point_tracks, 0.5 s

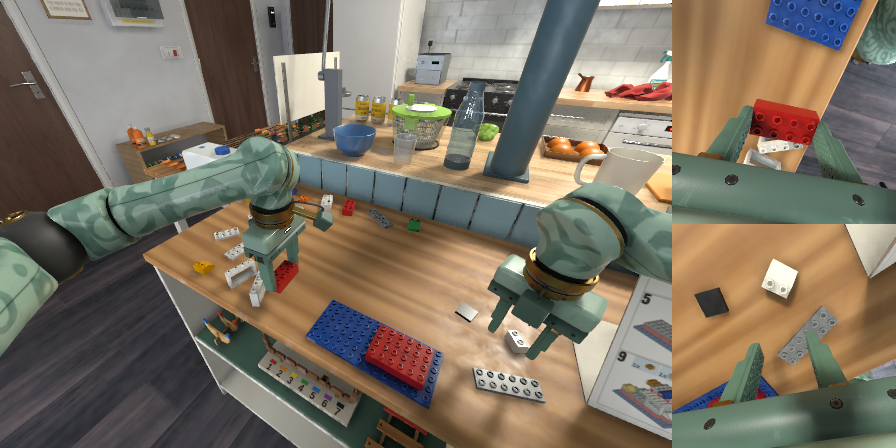R 273 172 407, -1 82 57, 63 44 -63, 45. L -102 90 502, -1 82 58, -44 52 -74, 62. Base. Head 15 35. Camera 448, 0 -82 -57
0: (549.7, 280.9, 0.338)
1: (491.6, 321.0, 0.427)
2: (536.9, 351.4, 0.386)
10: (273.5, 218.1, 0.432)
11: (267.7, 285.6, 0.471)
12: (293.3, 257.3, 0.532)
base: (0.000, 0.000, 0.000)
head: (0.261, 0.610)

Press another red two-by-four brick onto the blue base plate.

0: (550.0, 281.0, 0.338)
1: (491.7, 321.0, 0.427)
2: (537.0, 351.5, 0.386)
10: (349.2, 247.9, 0.378)
11: (336.0, 318.6, 0.421)
12: (356.5, 288.2, 0.472)
